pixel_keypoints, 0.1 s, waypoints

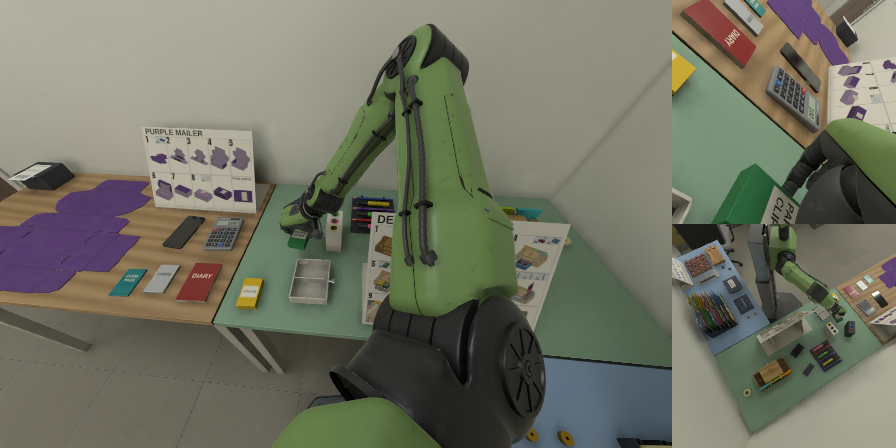R -113 30 693, 8 49 87, -97 -17 18, 31, tips 14 14 124, 15 76 125, 6 45 63, -10 43 56. Base. Head -49 46. Camera 608, 0 -70 -72

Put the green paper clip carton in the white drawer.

R456481456467511474456515454t500512498i501487498m500500501r500500500 B500500500 E502500
